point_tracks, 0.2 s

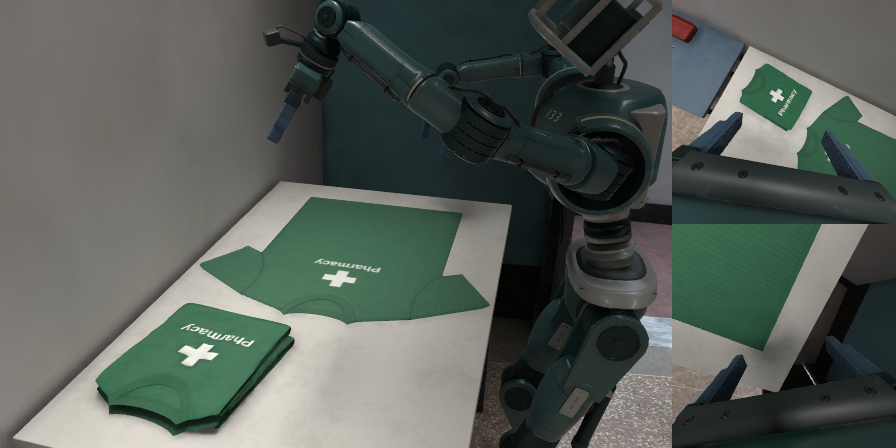R 294 -244 2070, -9 84 53, -38 -53 76, 110. L -99 -176 1230, -49 78 40, 8 -41 91, 110. Base. Camera 1658, -1 -91 -41
0: (440.6, 103.9, 2.006)
1: (444.4, 151.1, 2.021)
2: (423.2, 132.1, 2.120)
10: (311.4, 65.2, 1.183)
11: (284.7, 114.0, 1.289)
12: (273.8, 134.9, 1.171)
base: (0.000, 0.000, 0.000)

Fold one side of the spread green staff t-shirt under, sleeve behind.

0: (441.3, 113.4, 2.033)
1: (450.2, 159.0, 2.048)
2: (421.4, 143.0, 2.138)
10: (311.2, 65.3, 1.183)
11: (284.6, 114.2, 1.290)
12: (273.7, 135.0, 1.172)
